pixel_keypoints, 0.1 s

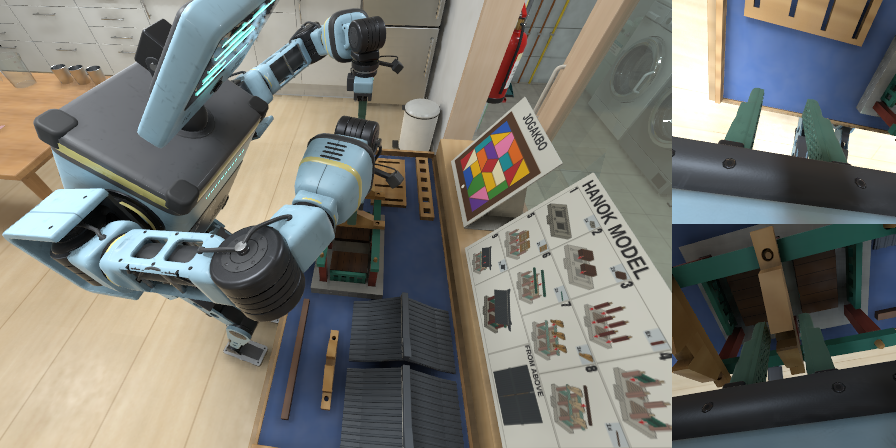R 39 -24 721, 0 65 76, -12 76 -64, 29. L 76 -314 885, 1 64 76, -12 76 -64, 39. Base. Camera 1506, -1 -65 -76

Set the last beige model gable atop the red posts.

R518411464516462469515485468 L528274500 B500500500
